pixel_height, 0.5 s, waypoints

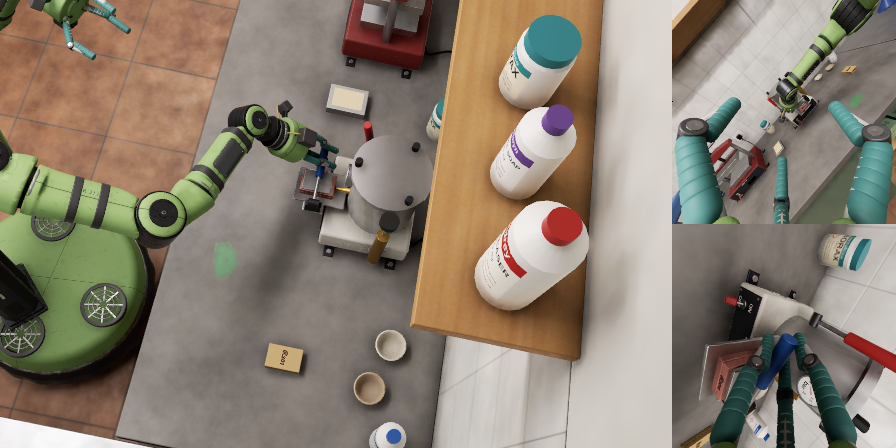R 121 1463 719, 75 66 1, 44 -52 74, 27. L -313 1236 852, 82 7 -56, -56 26 -79, 102. Camera 1608, 9 93 36, 100 -9 0

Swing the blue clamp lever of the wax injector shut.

R314151173499499501540 L111033372500500500500
